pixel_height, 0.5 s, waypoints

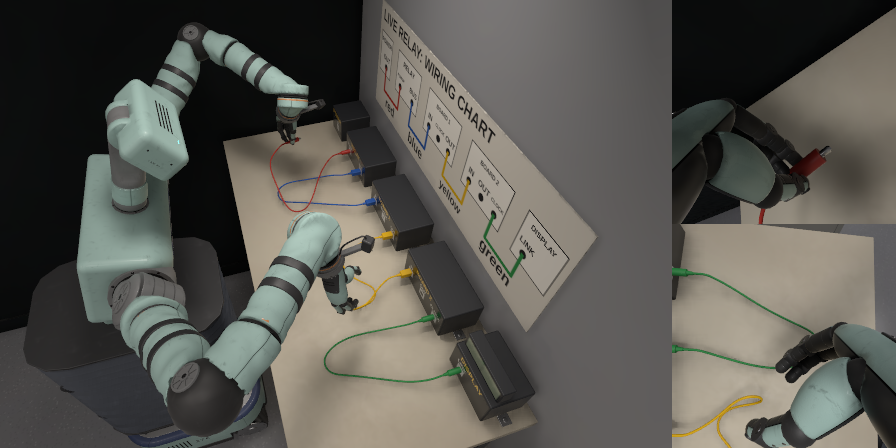R 32 732 453, 44 72 53, -16 65 -74, 46, tips 13 10 104, 17 69 105, 4 69 105. L -142 798 1003, 10 99 -11, 58 -15 -80, 6, tips 12 -28 105, 17 -47 106, 3 -46 105. Base. Camera 926, -1 76 65, 100 1 0

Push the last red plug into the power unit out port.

R354286194501500500501t500499500m500500500 L298117119491530492494t503483494i499512495m500504498 B500500500
